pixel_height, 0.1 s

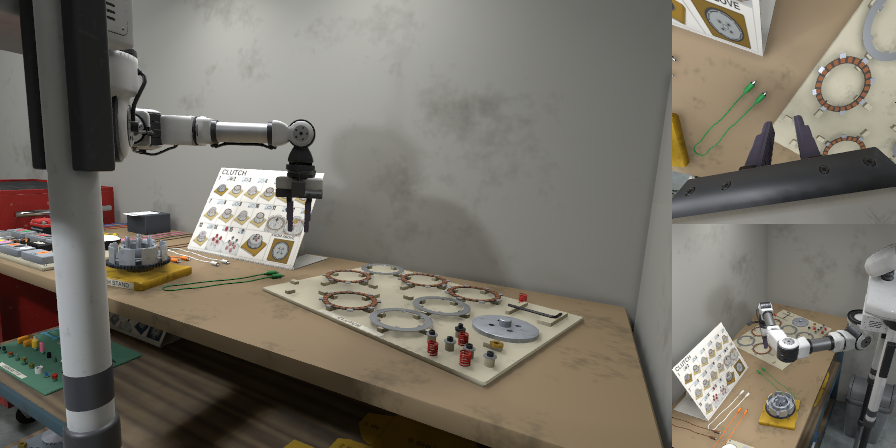R -86 161 1030, -1 100 0, 100 1 0, 28. Base. Camera 299, 1 14 99, 100 -4 0

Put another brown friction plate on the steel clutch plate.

R316234118500502499500 B500500500
